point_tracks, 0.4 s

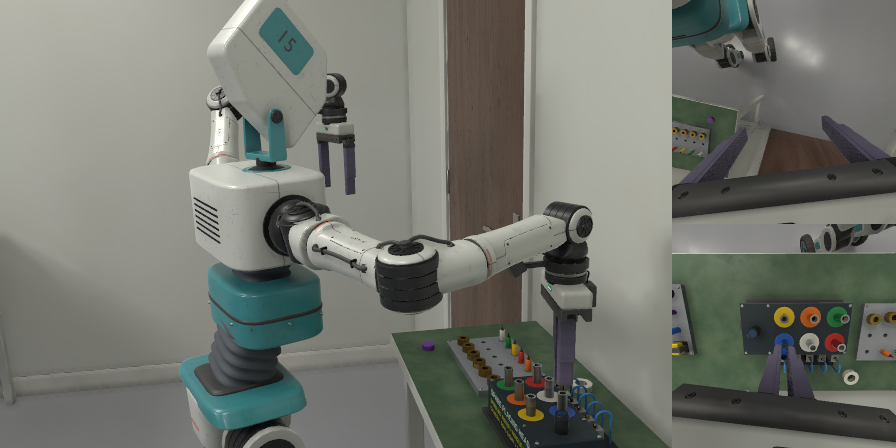R 375 249 1107, 5 97 23, 5 -23 97, 10. L 5 -99 1757, 5 97 23, -45 -18 87, 128. Base. Camera 652, -5 -97 -23
0: (563.8, 305.3, 1.079)
1: (564.6, 378.1, 1.092)
2: (559.6, 369.8, 1.122)
10: (334.3, 139.3, 1.729)
11: (324.3, 181.5, 1.821)
12: (350.2, 189.0, 1.692)
base: (0.000, 0.000, 0.000)

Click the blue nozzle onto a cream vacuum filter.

0: (564.2, 310.4, 1.081)
1: (564.1, 381.6, 1.099)
2: (560.7, 376.0, 1.118)
